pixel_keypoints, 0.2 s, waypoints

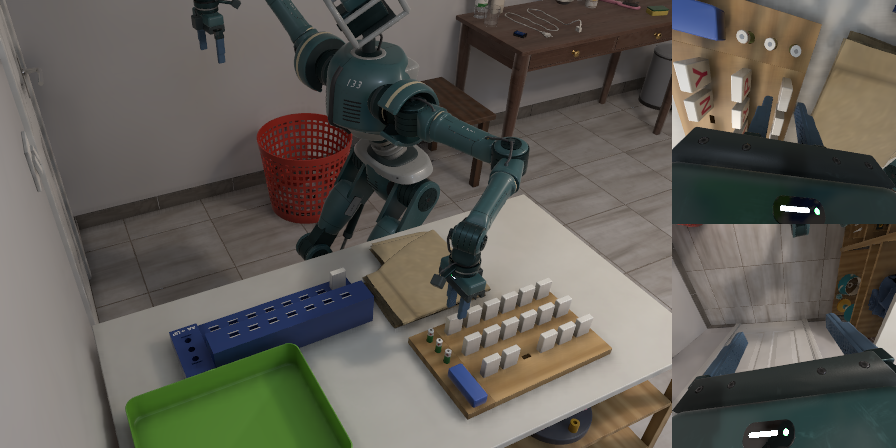R -363 -505 1841, 0 79 61, 57 50 -65, 110. L 280 195 1456, 0 79 61, -45 -55 71, 32. Base. Camera 1141, 0 -79 -61

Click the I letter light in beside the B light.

R371182500 L624575508611621508624642508 B500500500
